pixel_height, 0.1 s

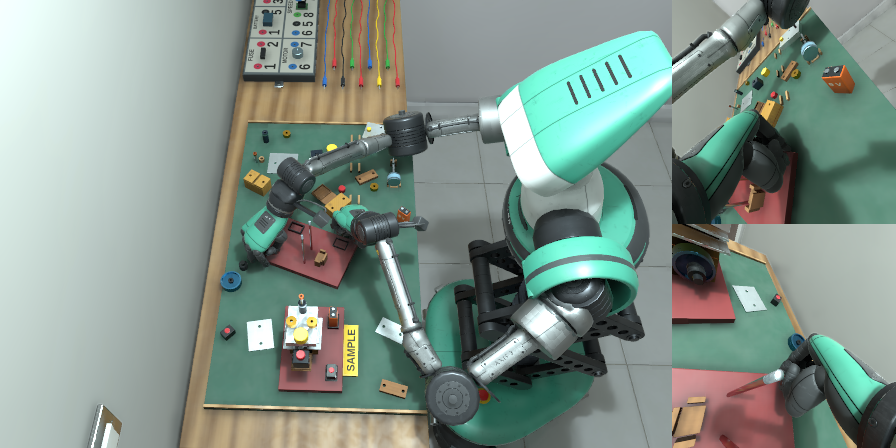R -155 1130 682, -1 100 0, -75 -1 -66, 0, tips 21 44 80, 16 54 126, 6 43 74, -10 40 66, -22 39 59. L 33 1128 734, -17 98 -3, 22 1 -97, 0, tips 21 -44 80, 16 -54 126, 6 -43 75, -10 -40 66, -22 -39 59. Base. Camera 1157, 0 82 57, 100 0 0

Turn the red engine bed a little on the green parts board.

R269257027500500500500t501500500i501491497m500500500r500500500l501499501 L350242028499500500500t500500499i502511496m500500500r500500500l500500500 B500500500
